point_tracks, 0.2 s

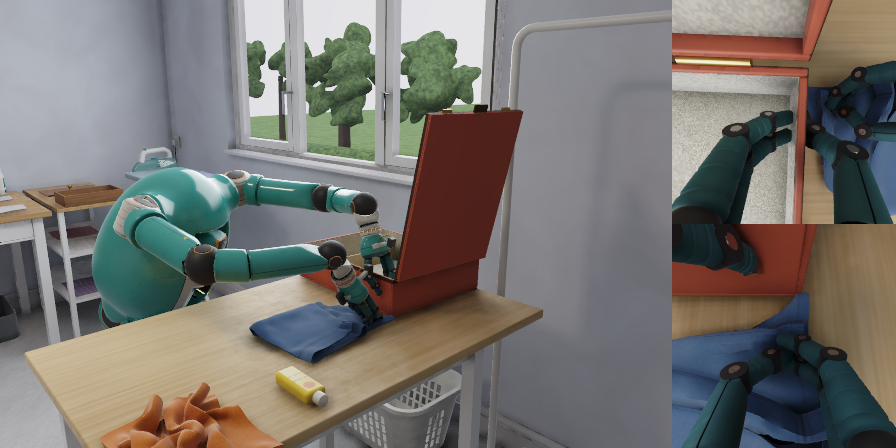R 84 248 1471, 40 74 54, 66 17 -73, 0, tips 0 2 142, 12 0 145, -12 -2 141. L 132 174 1532, 23 97 -5, -80 16 -58, 0, tips 0 21 147, 12 3 142, -12 4 143. Base. Camera 624, -1 -97 -25
0: (349.3, 286.3, 1.407)
1: (364.4, 316.1, 1.479)
2: (369.7, 318.3, 1.464)
3: (0.000, 0.002, 0.142)
4: (0.012, 0.000, 0.145)
5: (-0.012, -0.002, 0.141)
10: (372.8, 244.0, 1.537)
11: (380.4, 287.4, 1.526)
12: (385.9, 285.7, 1.537)
13: (0.000, 0.021, 0.147)
14: (0.012, 0.003, 0.142)
15: (-0.012, 0.004, 0.143)
base: (0.000, 0.000, 0.000)

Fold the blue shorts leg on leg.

0: (348.4, 293.0, 1.409)
1: (362.5, 323.1, 1.480)
2: (367.8, 325.5, 1.466)
3: (0.000, 0.022, 0.128)
4: (0.012, -0.018, 0.134)
5: (-0.012, -0.014, 0.136)
10: (377.6, 241.5, 1.544)
11: (386.1, 284.5, 1.533)
12: (391.4, 282.7, 1.545)
13: (0.000, -0.012, 0.130)
14: (0.012, 0.014, 0.136)
15: (-0.012, 0.016, 0.135)
